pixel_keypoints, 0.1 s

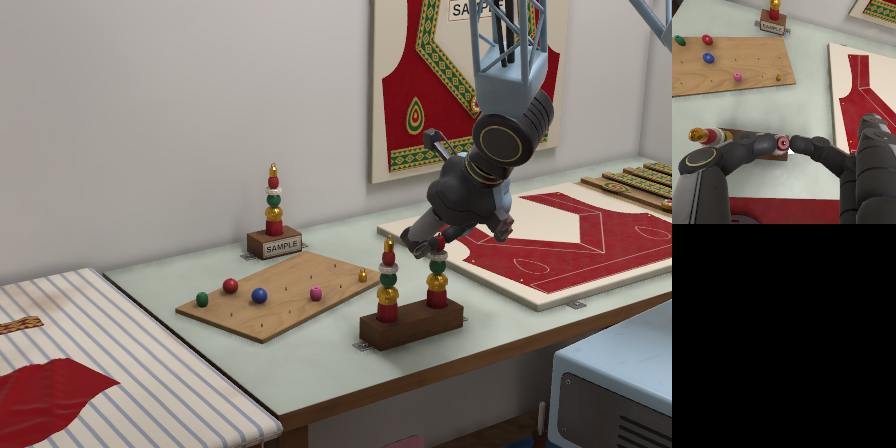R 147 26 1610, -26 54 80, 80 -34 50, 14, tips 0 -21 158, 30 106 172, 0 16 161, -30 102 173. Camera 696, 0 -94 -34

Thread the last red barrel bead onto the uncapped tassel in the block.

R630458501590535500610521501t500499500i500503499m500500500r500500500
